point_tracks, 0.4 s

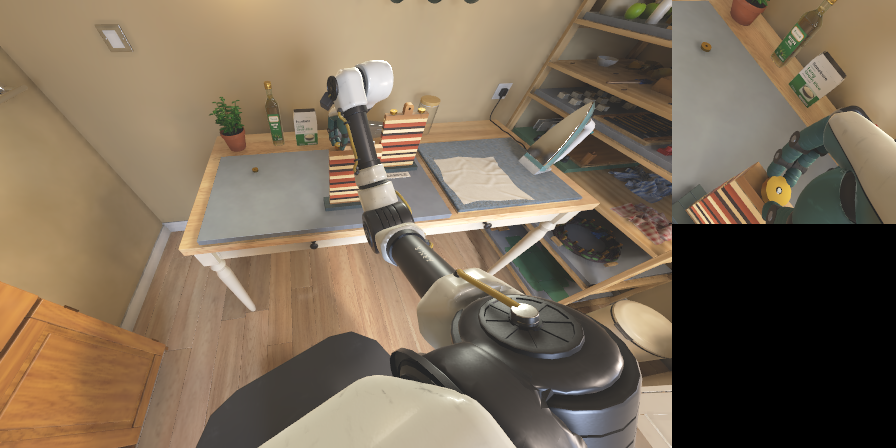R 9 -245 682, -2 63 78, -50 -68 54, 18, tips 15 30 124, 25 63 126, 7 64 125, -10 42 56, -22 42 51. Base. Head -29 49. Camera 666, 2 -63 -78
0: (339.3, 100.9, 0.589)
1: (341.3, 145.5, 0.672)
2: (335.0, 139.4, 0.692)
3: (0.015, 0.030, 0.124)
4: (0.025, 0.063, 0.126)
5: (0.007, 0.064, 0.125)
6: (-0.010, 0.042, 0.056)
7: (-0.022, 0.042, 0.051)
base: (0.000, 0.000, 0.000)
head: (-0.498, 0.850)

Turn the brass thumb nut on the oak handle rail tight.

0: (339.5, 100.8, 0.589)
1: (340.2, 145.6, 0.671)
2: (336.3, 139.2, 0.693)
3: (0.015, 0.029, 0.124)
4: (0.024, 0.064, 0.126)
6: (-0.011, 0.042, 0.056)
